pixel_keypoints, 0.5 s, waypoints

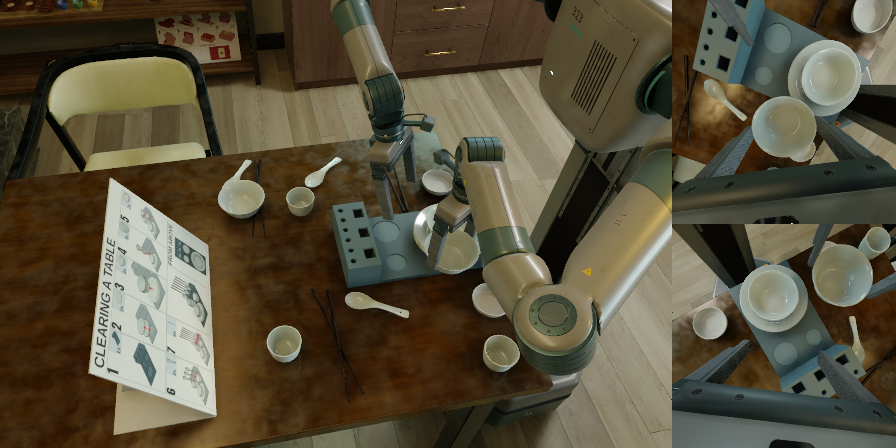R 148 -67 1229, 21 73 65, -47 66 -59, 127. L 246 48 1130, -2 64 77, 73 -51 45, 115. Base. Camera 1039, 2 -64 -77

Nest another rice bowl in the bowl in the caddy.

R488379507500410517480471513 L629411572639454557596482577 B500500500
